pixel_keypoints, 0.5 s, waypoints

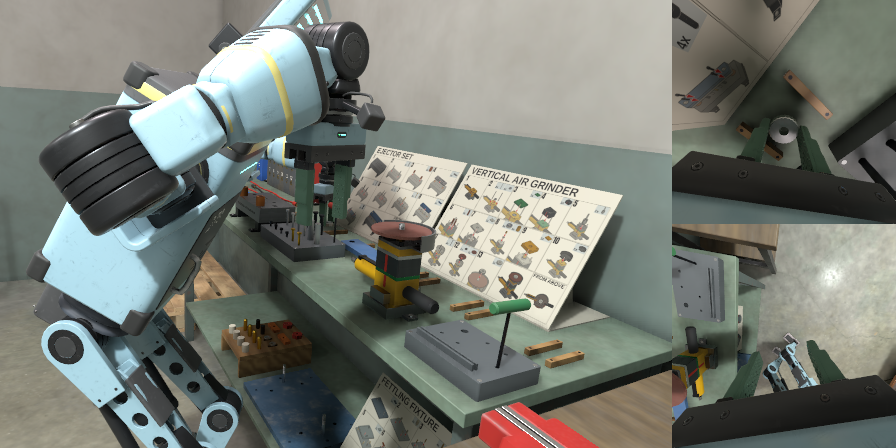R -18 -16 682, -7 97 23, -64 14 -76, 62. L -29 -11 1605, -6 97 24, -52 17 -84, 39. Base. Camera 407, 7 -97 -24

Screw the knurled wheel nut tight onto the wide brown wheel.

R491349500 L500367439493429442501426439
